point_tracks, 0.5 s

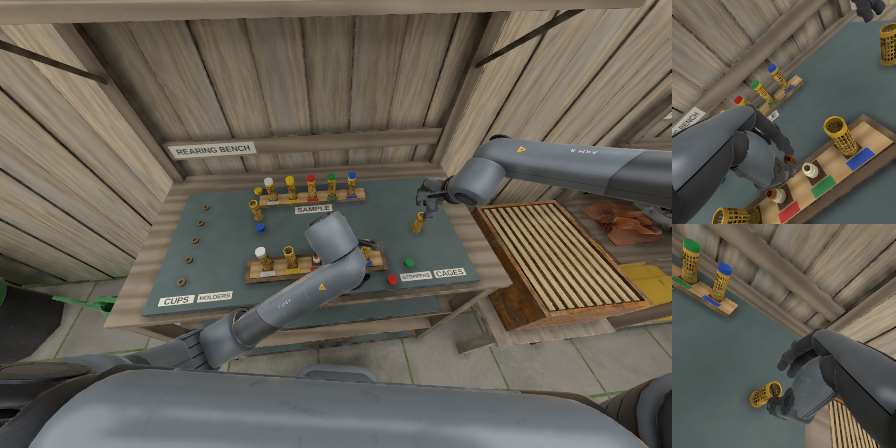R 257 -45 651, 0 60 80, 4 -80 60, 38, tips 17 20 124, 26 74 124, 6 74 125, -13 40 67. L 3 53 604, 0 60 80, 3 80 -60, 0, tips 16 -34 124, 24 -57 125, 6 -45 63, -14 -43 56. Base. Head 3 53. Camera 621, 0 -60 -80
0: (438.6, 175.9, 0.555)
1: (425.3, 215.5, 0.634)
2: (421.4, 200.3, 0.669)
3: (0.017, 0.020, 0.124)
4: (0.026, 0.074, 0.124)
5: (0.006, 0.074, 0.125)
6: (-0.013, 0.040, 0.067)
10: (336.5, 214.5, 0.508)
11: (336.4, 245.8, 0.598)
12: (336.1, 239.4, 0.610)
13: (0.016, -0.034, 0.124)
14: (0.024, -0.057, 0.125)
15: (0.006, -0.045, 0.063)
16: (-0.014, -0.043, 0.056)
base: (0.000, 0.000, 0.000)
head: (0.054, 0.924)

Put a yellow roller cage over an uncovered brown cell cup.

0: (440.1, 178.4, 0.567)
1: (426.6, 217.0, 0.645)
2: (423.1, 201.9, 0.680)
3: (0.016, 0.020, 0.124)
4: (0.026, 0.074, 0.125)
6: (-0.013, 0.040, 0.066)
10: (339.8, 218.6, 0.515)
11: (339.3, 248.9, 0.605)
12: (339.0, 242.6, 0.617)
13: (0.019, -0.042, 0.122)
14: (0.023, -0.050, 0.122)
16: (-0.013, -0.043, 0.056)
head: (0.057, 0.924)
